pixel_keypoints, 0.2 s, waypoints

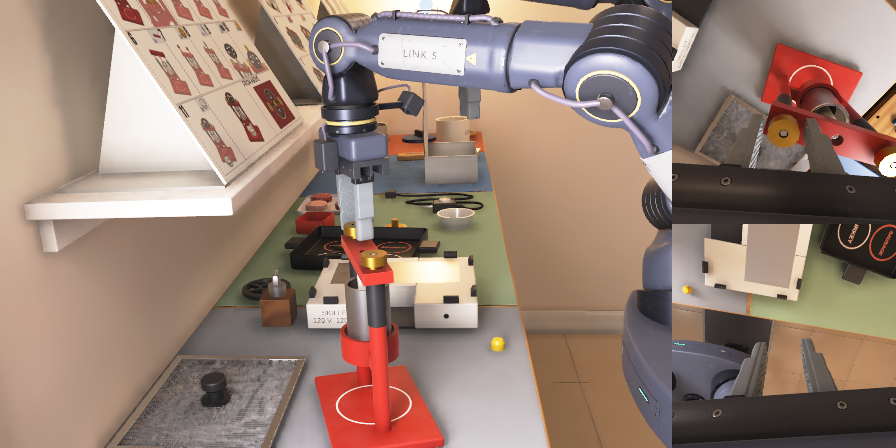R 225 -192 1238, 7 96 28, -11 -28 95, 32. L 26 1 927, 6 95 29, 37 25 -89, 40. Base. Camera 500, -7 -96 -28

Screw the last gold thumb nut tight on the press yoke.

R630220500 L513360497537506504502496490 B500500500
